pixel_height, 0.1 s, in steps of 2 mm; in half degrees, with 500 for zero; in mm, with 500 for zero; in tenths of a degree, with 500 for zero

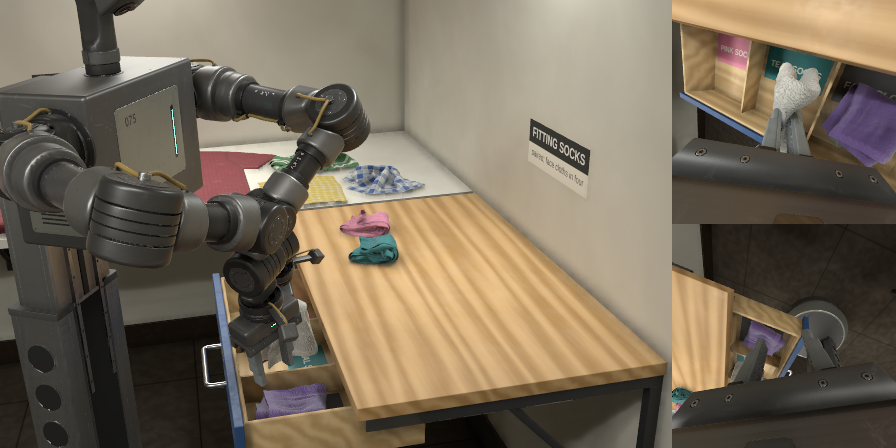R -125 691 1114, 6 98 20, -70 18 -69, 50. L -138 761 1440, -1 90 44, 22 44 -87, 9. Base. Camera 1608, -1 37 93, 100 3 0

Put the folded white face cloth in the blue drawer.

R273366459 L283323416500500500496 B500500500
